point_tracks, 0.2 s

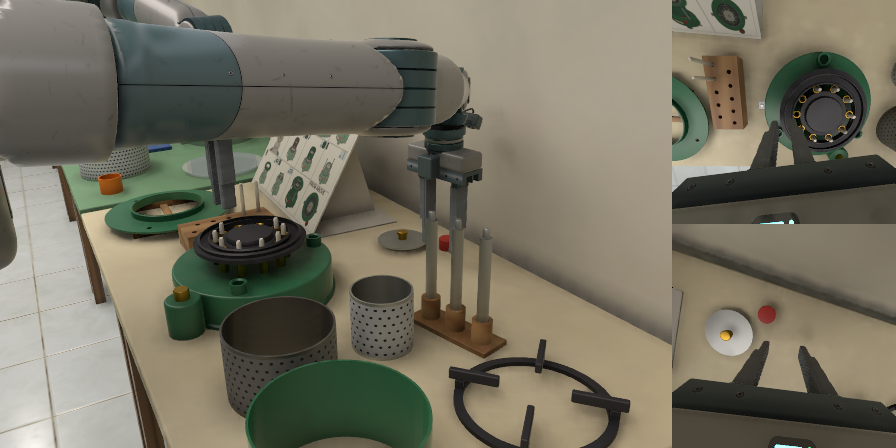R 185 28 1074, 4 93 36, 59 27 -76, 54. L -189 -42 1044, 4 93 36, 59 27 -76, 20. Base. Camera 1274, -5 -93 -37
0: (442.3, 172.9, 1.031)
1: (426.0, 233.1, 1.103)
2: (456.8, 245.4, 1.046)
10: (215.3, 128.0, 1.001)
11: (228.8, 200.8, 1.029)
12: (218.1, 195.1, 1.060)
base: (0.000, 0.000, 0.000)

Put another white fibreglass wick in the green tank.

0: (442.0, 172.7, 1.031)
1: (425.8, 232.9, 1.103)
2: (456.6, 245.2, 1.047)
10: (221.1, 118.3, 1.062)
11: (233.9, 187.3, 1.090)
12: (223.1, 182.1, 1.122)
